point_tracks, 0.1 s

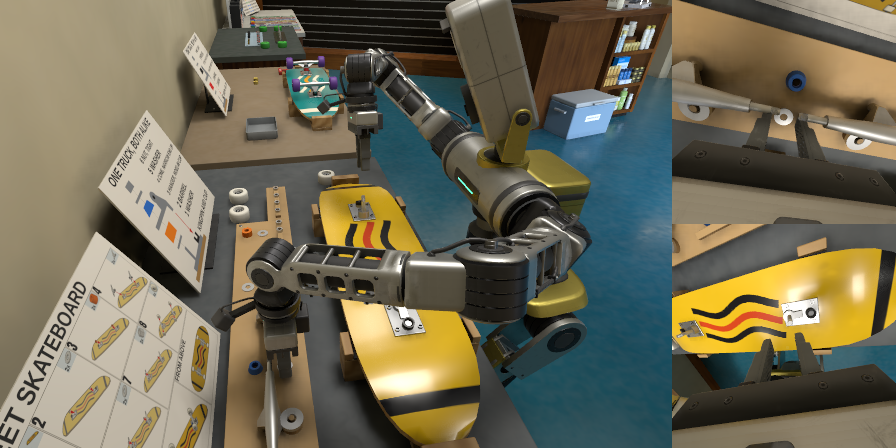R 64 -140 996, 5 94 32, -16 -31 94, 31. L -87 231 725, 1 83 56, -16 -55 82, 33. Base. Camera 645, -1 -83 -56
0: (360.7, 109.6, 0.957)
1: (364.9, 164.8, 0.972)
2: (360.2, 160.9, 1.020)
10: (277.6, 308.4, 0.658)
11: (282.7, 347.1, 0.747)
12: (284.6, 372.5, 0.703)
base: (0.000, 0.000, 0.000)

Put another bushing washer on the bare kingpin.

10: (277.8, 310.5, 0.660)
11: (282.7, 348.8, 0.749)
12: (284.7, 374.3, 0.705)
